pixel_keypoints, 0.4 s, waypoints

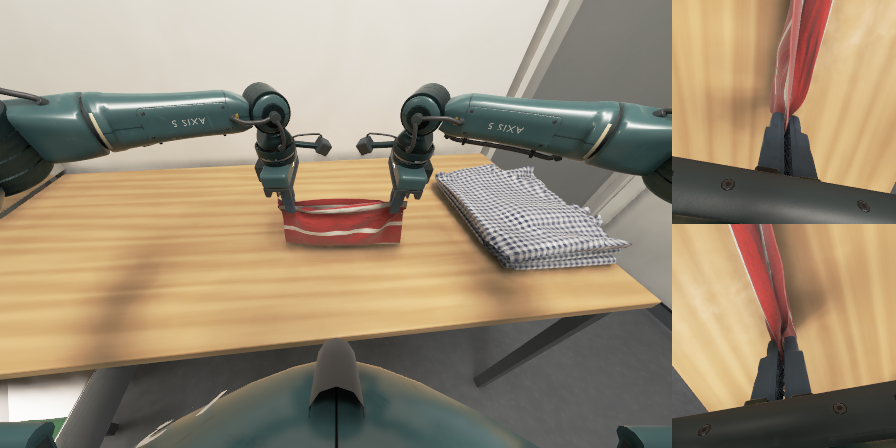R 128 -39 515, -4 65 76, 3 -76 65, 4. L -101 -41 517, 4 67 74, -3 74 -67, 3. Base. Head 0 43. Camera 1284, 0 -73 -68

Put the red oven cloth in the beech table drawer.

R582375360564465386562448397 L432376356446466383449450394
